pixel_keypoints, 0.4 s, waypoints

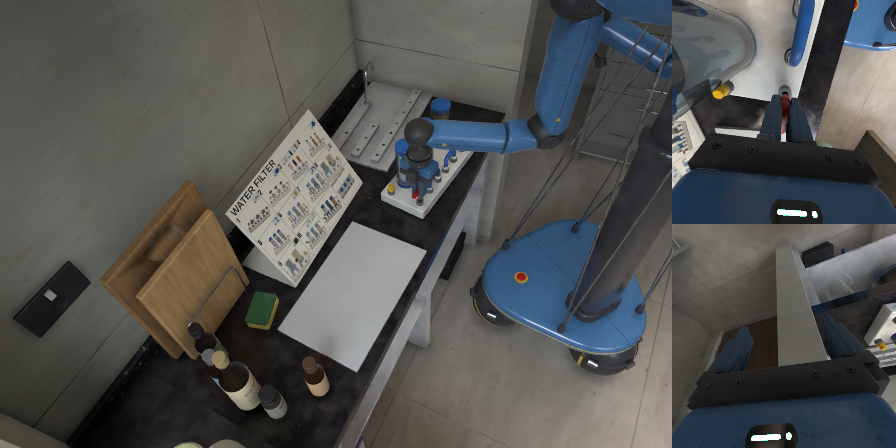R 691 -466 1607, -10 45 89, -61 67 -41, 94. L 239 -95 1463, 13 60 79, 79 41 -45, 13. Base. Camera 1988, -13 -60 -79

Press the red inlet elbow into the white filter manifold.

R736235500 L583411506585455508579451504 B500500500
